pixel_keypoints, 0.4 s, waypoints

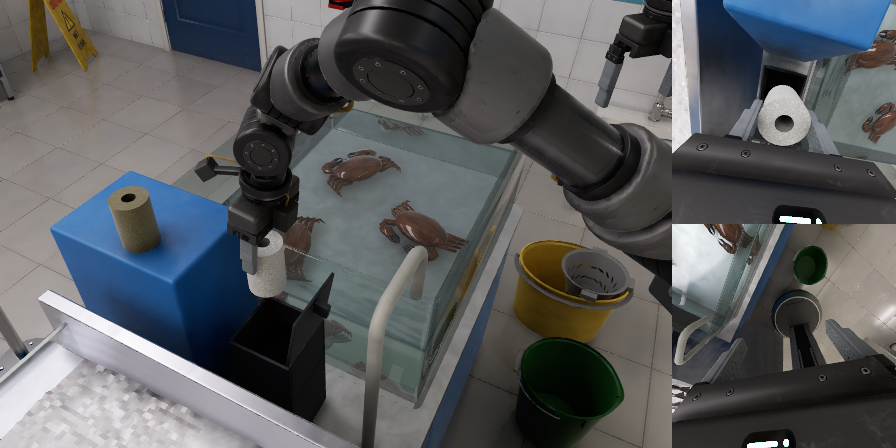R 472 -207 860, 0 75 66, 96 -19 22, 110. L -109 41 819, -12 71 70, 47 -58 66, 59. Camera 1652, 0 -75 -66

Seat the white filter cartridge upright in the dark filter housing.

R825190502760312502829295502 L441570628449618609427660623
